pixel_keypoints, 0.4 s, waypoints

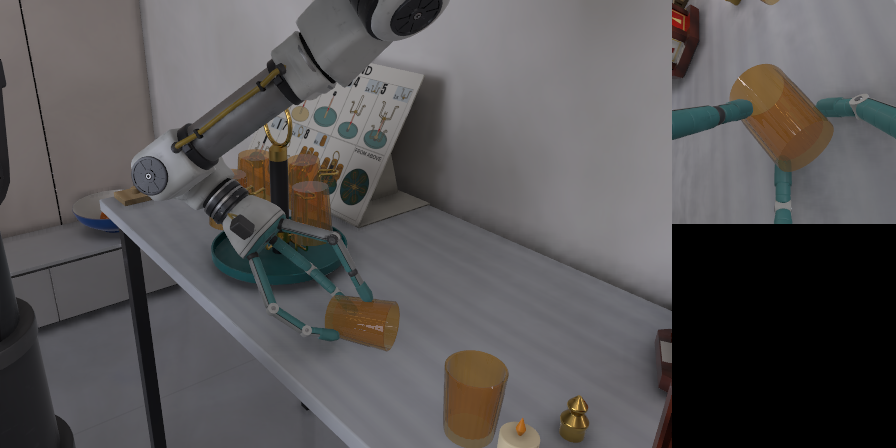R 17 116 824, 74 67 -3, -55 64 53, 57, tips 0 -36 199, 32 18 199, -29 15 199. Base. Camera 482, 1 -91 -41

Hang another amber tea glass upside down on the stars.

R445524492526596498499634488t500515498i478487494m522491494 B500500500
